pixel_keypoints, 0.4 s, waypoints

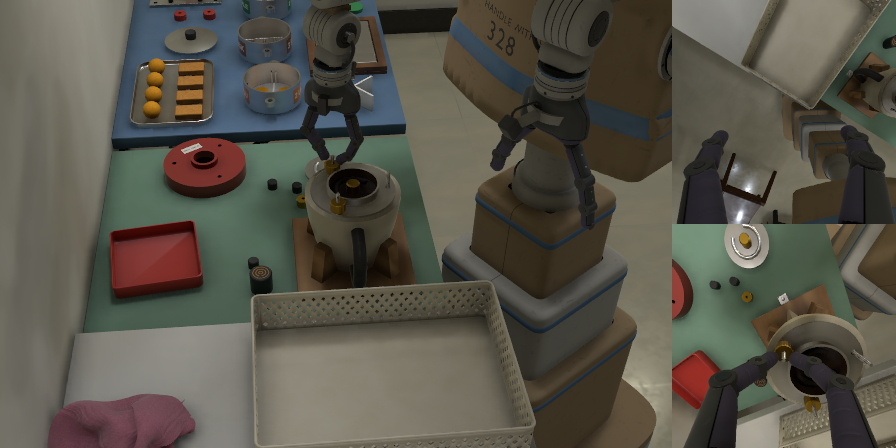R -5 -115 1539, 0 76 65, 91 26 -31, 12, tips 0 -15 146, 0 14 146. L 257 -44 1162, 0 76 65, -63 -51 59, 126, tips 0 75 146, 0 -74 147. Base. Camera 1103, 0 -76 -65

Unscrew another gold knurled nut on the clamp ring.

R495304500494388503498403497t500501500i500500500 L717326500 B500500500
